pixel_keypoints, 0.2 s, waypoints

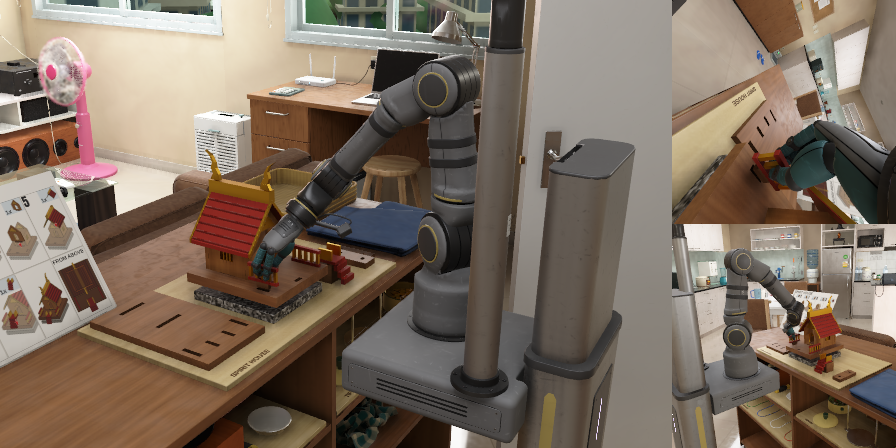R -132 92 1489, -37 80 47, -61 18 -77, 0, tips 12 31 104, 20 43 105, 5 45 105. Base. Camera 728, 0 -93 -36

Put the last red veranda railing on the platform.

R451496500434570501425574498t500507498i498495497m500497499 B500500500
